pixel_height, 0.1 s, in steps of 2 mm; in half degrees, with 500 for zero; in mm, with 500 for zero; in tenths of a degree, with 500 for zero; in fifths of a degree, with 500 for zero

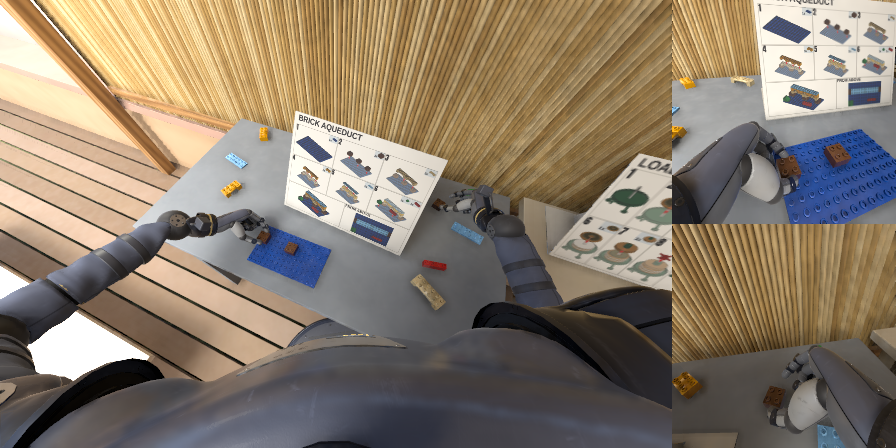R 367 597 430, -50 72 48, 69 0 72, 29, tips 15 16 124, 15 77 125, 6 44 74, -10 40 66, -22 39 59. L -228 615 315, 57 79 -23, -39 1 -92, 15, tips 16 -26 124, 16 -67 126, 6 -45 63, -10 -43 56, -22 -41 51. Base. Head -8 60. Camera 1385, 0 87 50, 100 0 0

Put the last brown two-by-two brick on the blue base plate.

R447200394500500500499t500500500m500500500r500500499l500501500 L261235384500500500485t502483495i502518495m500500501r500500500l500500500 B500500500 E500500
